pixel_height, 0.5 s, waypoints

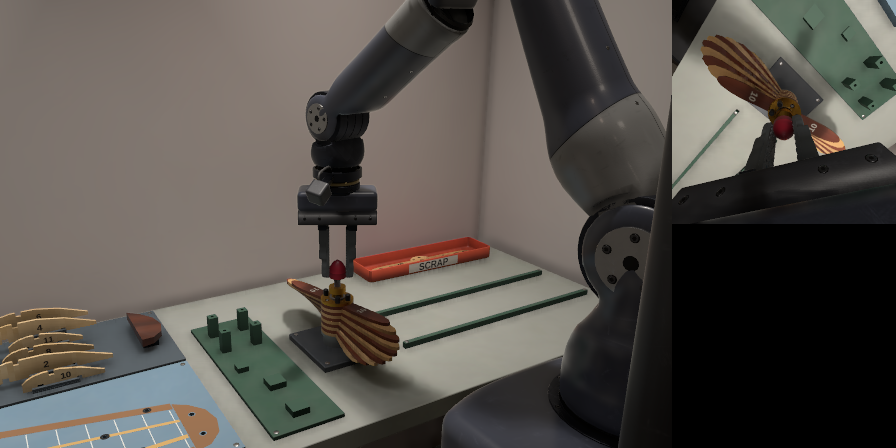R 1 346 876, 0 100 0, -100 0 1, 24. Base. Camera 476, 0 30 95, 100 0 0

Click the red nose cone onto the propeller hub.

R337273120499500500490 B500500500
